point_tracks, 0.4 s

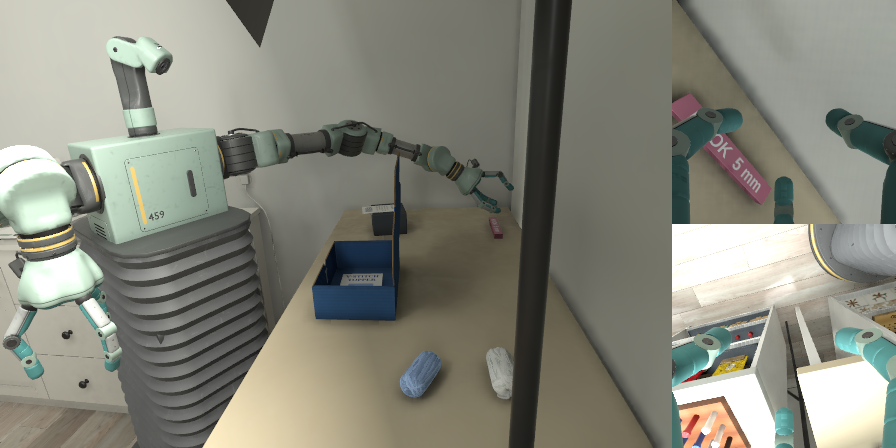R -349 177 580, 8 94 32, 83 -24 51, 95, tips 0 -56 146, 48 27 146, -48 28 147. L 513 -77 1317, 84 54 -1, 49 -77 -40, 77, tips 0 47 146, 40 -23 147, -40 -23 147. Base. Camera 1273, -9 -94 -32
0: (57.5, 272.0, 0.541)
1: (33.4, 367.9, 0.551)
2: (127.8, 334.8, 0.609)
3: (0.000, -0.056, 0.146)
4: (0.048, 0.027, 0.146)
5: (-0.048, 0.028, 0.147)
10: (466.0, 177.9, 1.318)
11: (508.5, 185.9, 1.297)
12: (488.4, 210.6, 1.336)
13: (0.000, 0.047, 0.146)
14: (0.040, -0.023, 0.147)
15: (-0.040, -0.023, 0.147)
base: (0.000, 0.000, 0.000)

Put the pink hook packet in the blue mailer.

0: (57.4, 272.1, 0.541)
1: (33.3, 368.1, 0.551)
2: (127.9, 334.8, 0.609)
10: (466.0, 182.3, 1.323)
11: (508.3, 190.2, 1.303)
12: (488.2, 214.9, 1.342)
14: (0.041, -0.024, 0.147)
15: (-0.040, -0.024, 0.147)
